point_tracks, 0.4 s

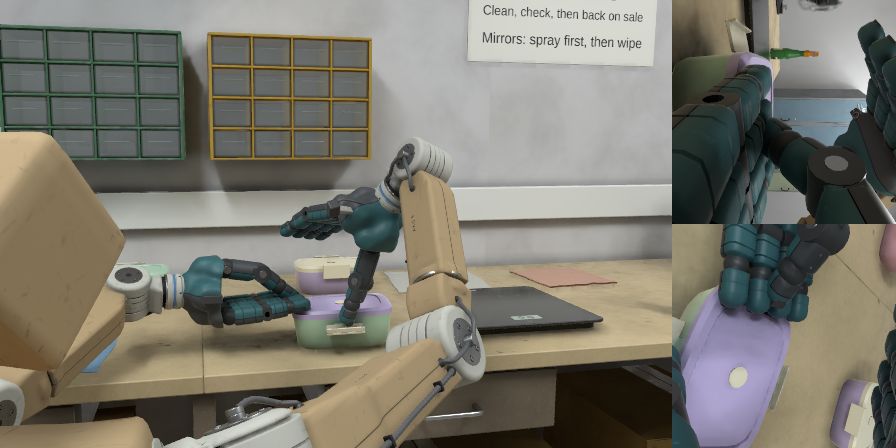R -16 78 1153, -58 65 50, -41 -75 51, 156, tips 0 -99 179, 43 93 184, 14 93 184, -14 93 184, -43 93 184. L -94 115 1153, 94 0 35, 4 -99 -11, 0, tips 0 -11 180, 43 -21 197, 14 -21 197, -14 -21 197, -43 -21 197. Camera 1245, 0 -99 -13
0: (366.3, 223.2, 1.094)
1: (346.5, 307.0, 1.108)
2: (307.2, 229.2, 1.199)
3: (0.000, -0.099, 0.179)
4: (0.043, 0.093, 0.184)
5: (0.014, 0.093, 0.184)
6: (-0.014, 0.093, 0.184)
7: (-0.043, 0.093, 0.184)
10: (215.4, 289.2, 1.111)
11: (282.7, 281.6, 1.152)
12: (282.3, 292.5, 1.154)
13: (0.000, -0.011, 0.180)
14: (0.043, -0.021, 0.197)
15: (0.014, -0.021, 0.197)
16: (-0.014, -0.021, 0.197)
17: (-0.043, -0.021, 0.197)

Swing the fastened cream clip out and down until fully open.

0: (366.3, 221.6, 1.095)
1: (346.6, 305.4, 1.109)
2: (307.3, 227.7, 1.200)
3: (0.000, -0.094, 0.181)
10: (214.3, 288.2, 1.114)
11: (281.4, 281.0, 1.155)
12: (280.9, 291.9, 1.157)
13: (0.000, -0.040, 0.159)
14: (0.043, -0.015, 0.196)
15: (0.014, -0.013, 0.196)
16: (-0.014, -0.013, 0.196)
17: (-0.043, 0.008, 0.188)
